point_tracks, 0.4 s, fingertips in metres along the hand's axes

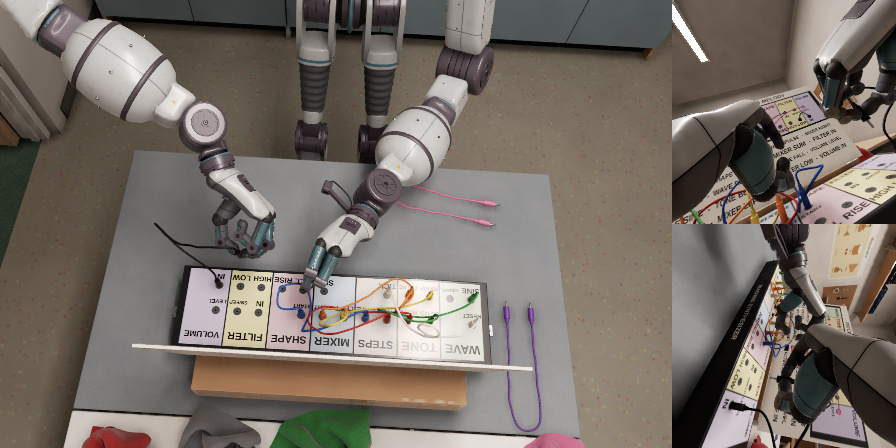R -185 63 1109, -25 94 22, 94 29 -18, 0, tips 25 42 133, 27 67 136, 9 56 79. L -53 125 1095, -48 88 8, 12 -2 99, 7, tips 24 -39 133, 26 -78 135, 9 -54 93. Base. Camera 1194, 3 -43 -90
0: (251.8, 196.2, 1.083)
1: (233.6, 254.7, 1.111)
2: (243.1, 257.8, 1.107)
3 thumb: (0.025, 0.042, 0.133)
4 index: (0.027, 0.067, 0.136)
5 middle: (0.009, 0.056, 0.079)
10: (337.0, 233.4, 1.086)
11: (308.0, 288.1, 1.109)
12: (305.6, 290.0, 1.082)
13 thumb: (0.024, -0.039, 0.133)
14 index: (0.026, -0.078, 0.135)
15 middle: (0.009, -0.054, 0.093)
base: (0.000, 0.000, 0.000)

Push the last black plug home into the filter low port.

0: (251.7, 214.8, 1.114)
1: (231.8, 273.3, 1.124)
2: (241.6, 276.3, 1.120)
3 thumb: (0.026, 0.053, 0.128)
4 index: (0.029, 0.058, 0.130)
10: (337.2, 233.5, 1.086)
11: (308.1, 288.2, 1.109)
12: (305.7, 290.1, 1.082)
13 thumb: (0.024, -0.039, 0.134)
14 index: (0.027, -0.078, 0.135)
15 middle: (0.009, -0.055, 0.092)
